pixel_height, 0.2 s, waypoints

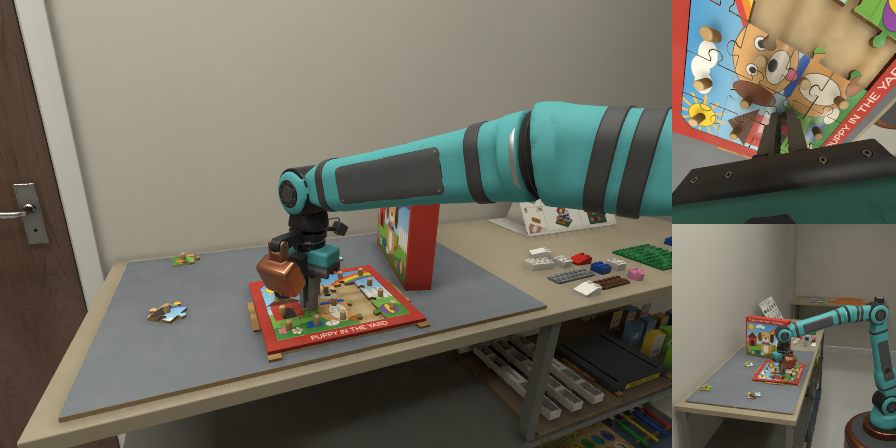R -49 364 615, 0 100 0, 86 0 -51, 10. Camera 400, 0 31 95, 100 -1 0

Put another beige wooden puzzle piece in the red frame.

R308301036500500500518
